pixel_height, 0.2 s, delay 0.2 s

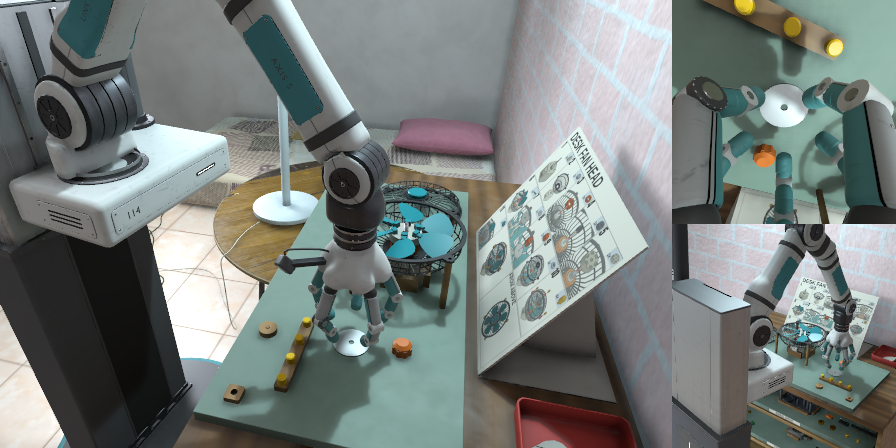R 25 499 535, 0 100 0, 71 0 70, 64, tips 0 -40 146, 38 -12 146, 24 33 146, -23 32 146, -38 -12 146. Base. Camera 567, 0 52 85, 100 0 0

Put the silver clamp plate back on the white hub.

R351335034t500500500i500500500m500500500r500500500l500500500 B500500500
